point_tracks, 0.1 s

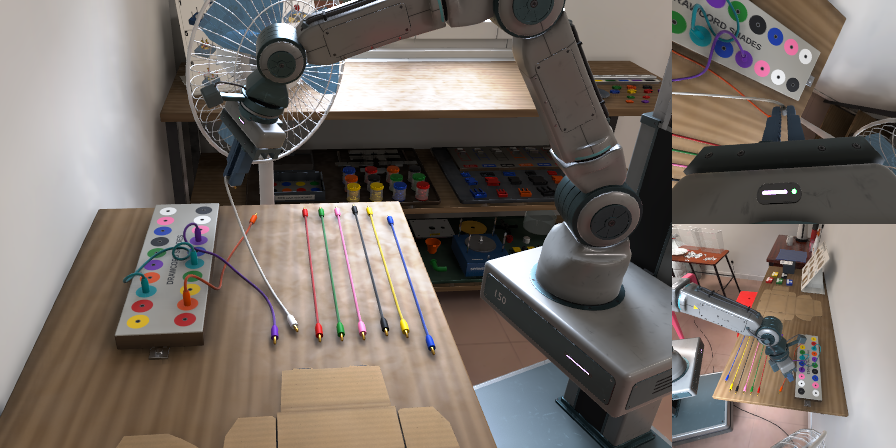R -168 -81 1024, -39 74 54, -55 -66 51, 8. Camera 545, 2 -87 -50
0: (256.6, 112.6, 0.959)
1: (237.0, 179.4, 1.016)
2: (228.9, 168.6, 1.031)

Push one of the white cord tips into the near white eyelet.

0: (255.8, 119.0, 0.968)
1: (218.6, 180.8, 1.008)
2: (216.5, 173.7, 1.022)
